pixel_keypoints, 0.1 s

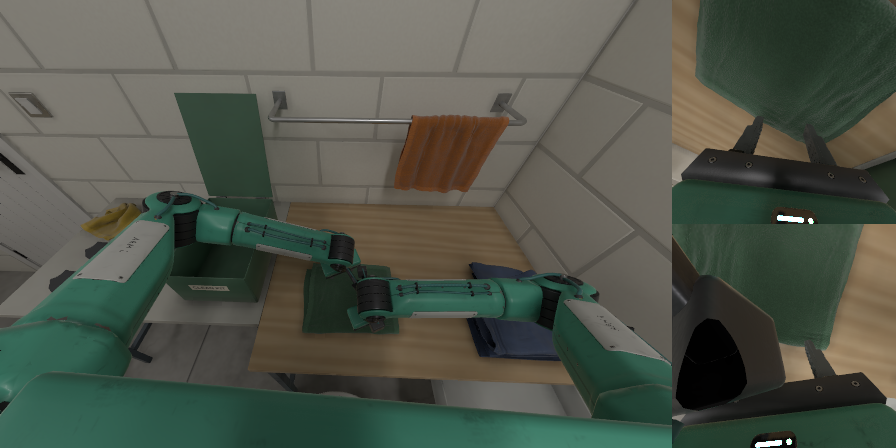R 94 275 648, 7 57 82, 93 -33 15, 60. L 18 160 760, 4 44 90, -93 34 -13, 60. Base. Camera 1552, 0 -68 -73

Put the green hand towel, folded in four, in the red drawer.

R529621517514646514540635508 L507550519495571518518562513 B500500500
